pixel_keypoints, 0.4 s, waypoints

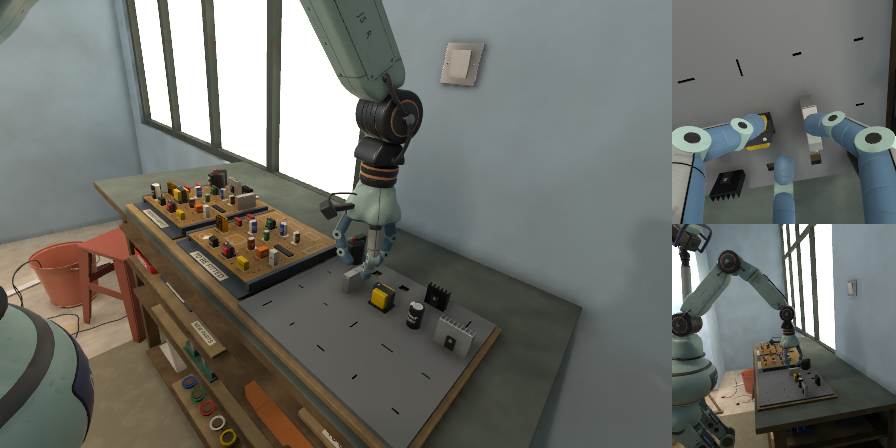R 50 68 569, -10 90 42, -6 -42 90, 39, tips 0 -27 147, 24 14 147, -24 14 147. Base. Camera 1197, 9 -90 -42

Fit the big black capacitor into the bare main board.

R592498418586614421567578432t500499500i500501500m500501500 B500500500
